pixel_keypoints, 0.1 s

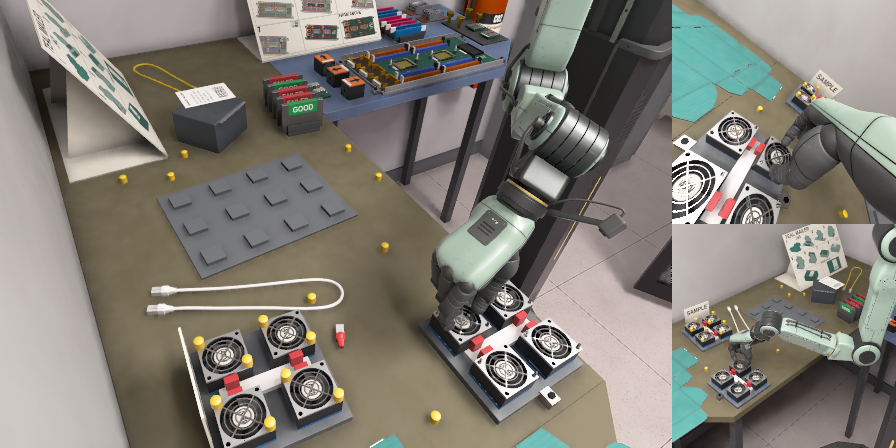R 182 125 654, -3 75 66, -85 32 -41, 22, tips 20 28 149, 20 85 150, 8 54 78, -13 51 69. Base. Camera 594, 5 -72 -69

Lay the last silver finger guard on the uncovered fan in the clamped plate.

R647540500639619502614640498t500494500i500505500m500500507r500499507
